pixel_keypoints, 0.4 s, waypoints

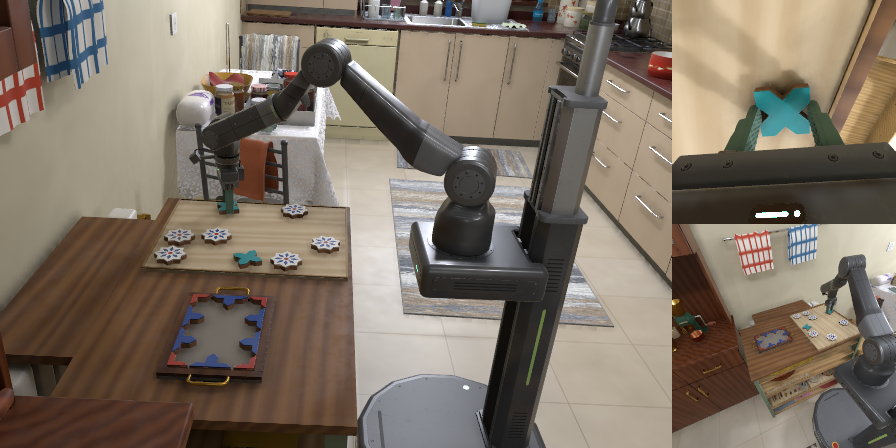R -306 -55 1799, -5 90 44, -28 -44 85, 51. Base. Camera 787, 5 -90 -44

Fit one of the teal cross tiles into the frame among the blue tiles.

R391406476394473479390459475 B500499500
